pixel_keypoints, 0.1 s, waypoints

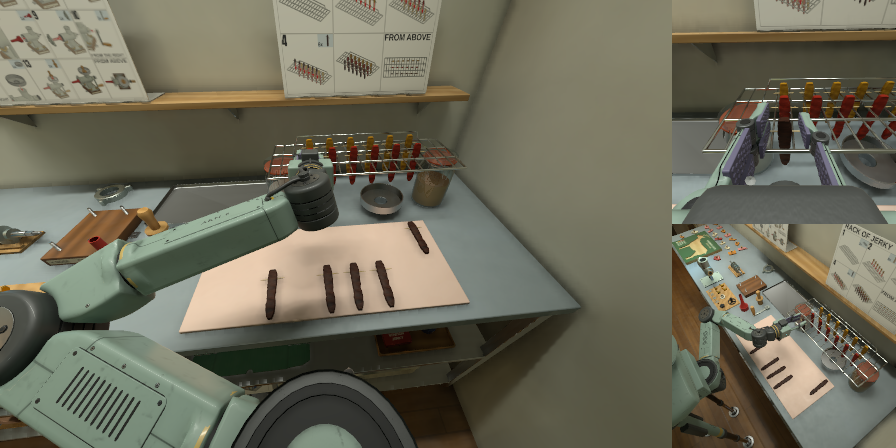R -62 -155 547, -11 -50 86, 99 -6 9, 38. Base. Head -6 43. Camera 476, 0 -73 -68

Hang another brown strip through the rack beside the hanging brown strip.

R472421444460405463484404463 B500500500 E502498
